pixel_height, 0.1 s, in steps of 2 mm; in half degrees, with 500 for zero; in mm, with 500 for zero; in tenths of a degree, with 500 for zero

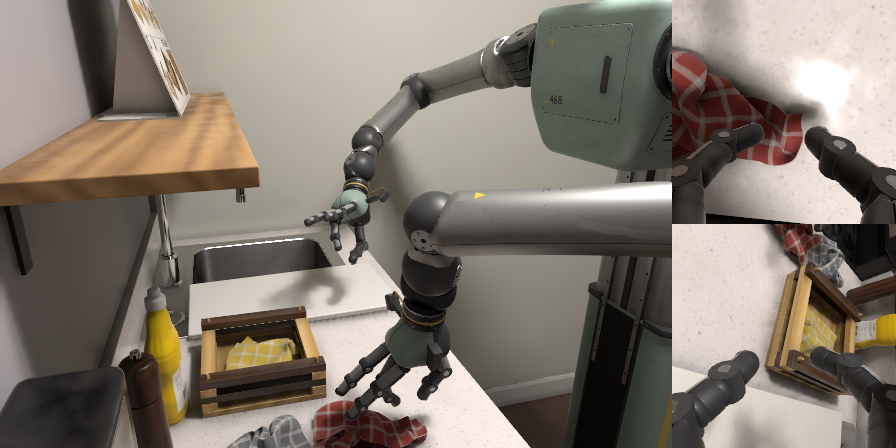R 17 392 940, -16 57 -81, -57 -72 -39, 35, tips 0 -27 145, 23 101 130, 0 26 147, -23 103 129. L 107 496 614, -6 99 15, 96 2 30, 28, tips 0 24 145, 23 -102 129, 0 -22 147, -23 -103 129. Base. Camera 1465, 0 33 94, 100 1 0

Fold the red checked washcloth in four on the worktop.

R345249537500500500501t500500500i500502499m500500500r500500499 L408399481498504501494t500496499i500500500m500506499r500500501
